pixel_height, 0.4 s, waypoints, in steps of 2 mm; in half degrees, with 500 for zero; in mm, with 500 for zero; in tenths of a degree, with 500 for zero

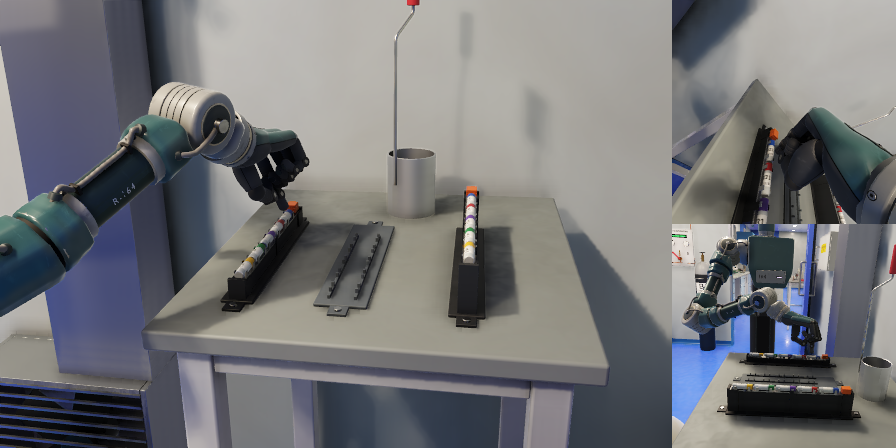R -79 281 899, 39 89 23, 18 -32 93, 0, tips 21 44 81, 18 46 124, 6 44 75, -10 40 66, -22 38 60. Base. Camera 1214, -1 33 94, 100 3 0

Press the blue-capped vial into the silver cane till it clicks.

R283222450500499499500t500500500i500501501m500500500r500500500l500500501 B500500500
